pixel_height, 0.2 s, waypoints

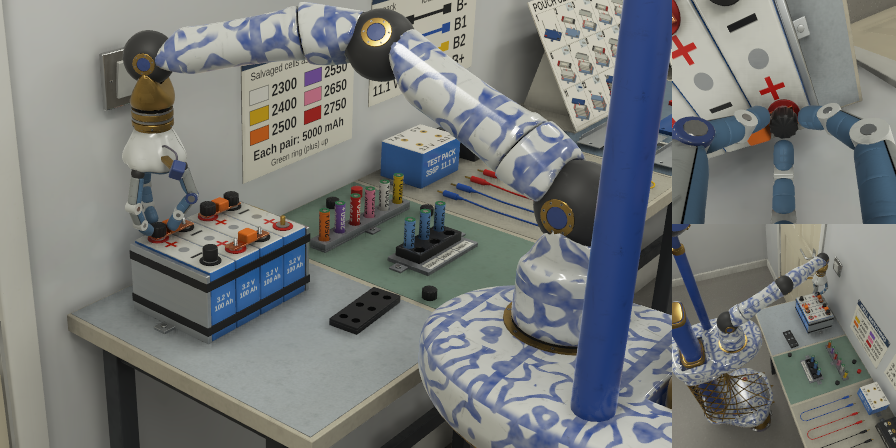R -250 708 1507, -1 100 0, -100 -1 1, 27, tips 0 -22 146, 19 11 146, -19 10 146. Base. Camera 853, 1 43 91, 100 -2 0

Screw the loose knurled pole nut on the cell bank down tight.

R156220145500500500491t500506500i494496500m505497500 B500500500
